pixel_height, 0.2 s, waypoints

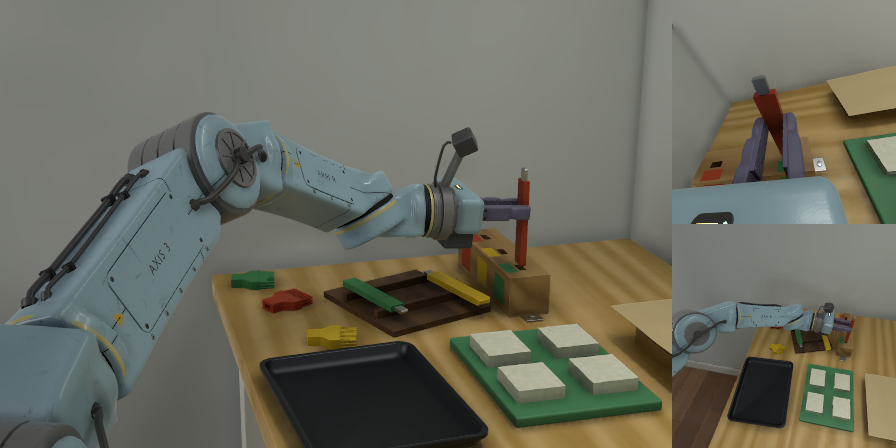R 216 400 1291, 97 8 22, 22 1 -98, 18. Camera 528, 0 31 95, 100 1 0

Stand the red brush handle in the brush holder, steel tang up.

R516228106500499501483
